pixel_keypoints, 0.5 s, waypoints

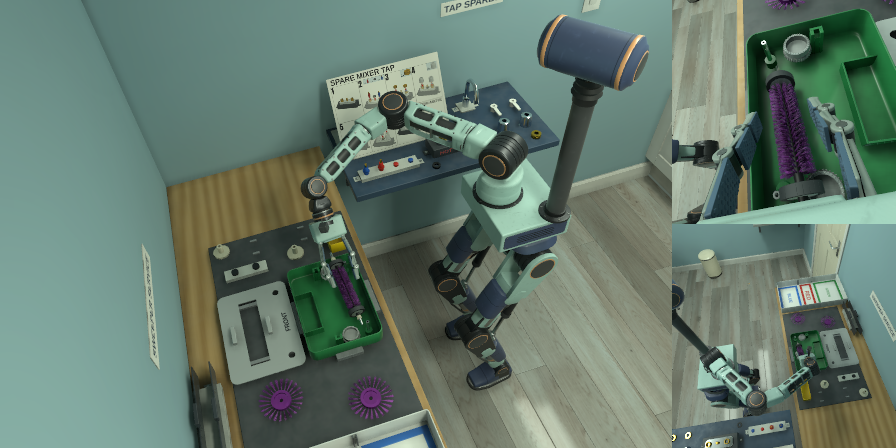R 23 157 1715, 31 95 9, -93 32 -17, 62. Base. Camera 1490, -10 -66 -74

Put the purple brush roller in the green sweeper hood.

R495532515520580516496593516 B500500500
